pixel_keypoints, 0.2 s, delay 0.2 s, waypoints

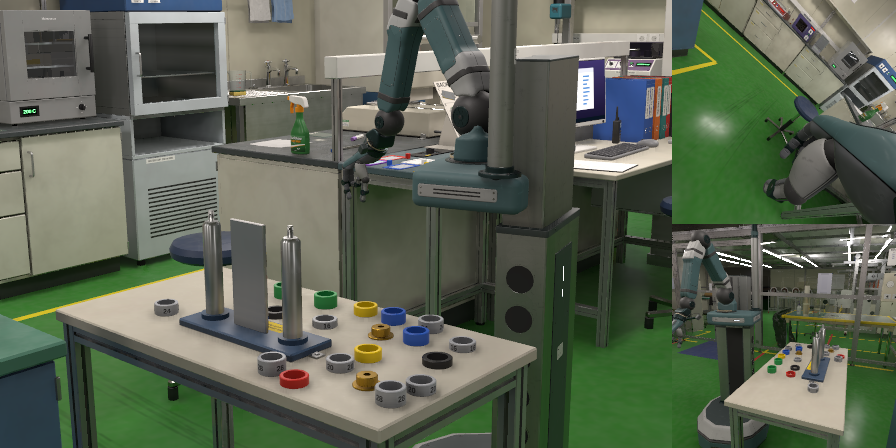R 53 -76 2432, 1 98 22, -65 -16 74, 23, tips 15 21 124, 15 73 126, 6 43 74. Base. Camera 593, -1 -98 -22

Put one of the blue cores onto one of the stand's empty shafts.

R517390500525459499512455501t500500500i500500500m500500499 B437500492
